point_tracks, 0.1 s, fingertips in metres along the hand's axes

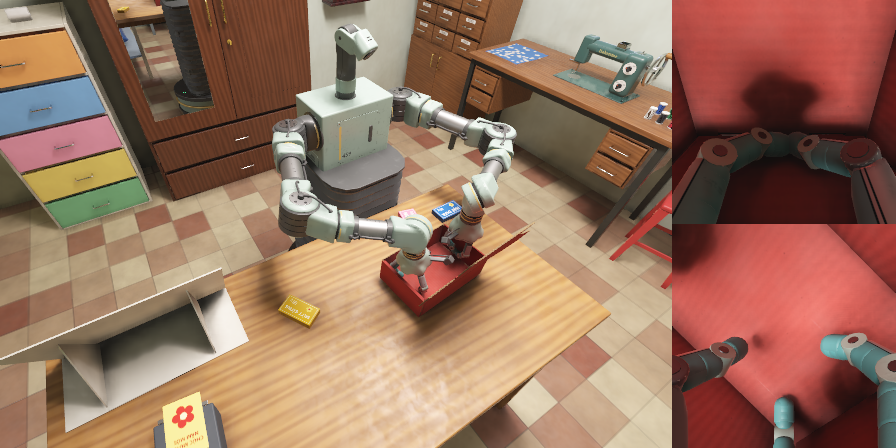R 231 152 1050, 19 54 82, -65 69 -31, 65, tips 0 -41 147, 38 20 147, -33 19 146. L 381 86 1108, 4 68 73, -91 -28 31, 4, tips 0 10 144, 6 1 141, -13 -7 143. Base. Camera 876, 1 -70 -71
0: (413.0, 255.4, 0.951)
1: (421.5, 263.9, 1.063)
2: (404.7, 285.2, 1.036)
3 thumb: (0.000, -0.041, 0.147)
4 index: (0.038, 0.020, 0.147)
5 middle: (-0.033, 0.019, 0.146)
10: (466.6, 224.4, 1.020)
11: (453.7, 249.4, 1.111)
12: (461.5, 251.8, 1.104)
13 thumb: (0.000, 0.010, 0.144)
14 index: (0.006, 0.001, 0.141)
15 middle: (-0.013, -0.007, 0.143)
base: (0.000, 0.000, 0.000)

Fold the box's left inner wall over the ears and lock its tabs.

0: (411.2, 259.0, 0.963)
1: (422.1, 263.5, 1.079)
2: (400.7, 290.9, 1.046)
4 index: (0.047, 0.022, 0.148)
5 middle: (-0.055, 0.036, 0.147)
10: (468.3, 223.8, 1.021)
11: (455.5, 250.6, 1.107)
12: (462.8, 253.1, 1.099)
13 thumb: (0.000, 0.011, 0.144)
14 index: (0.007, 0.001, 0.141)
15 middle: (-0.014, -0.007, 0.143)
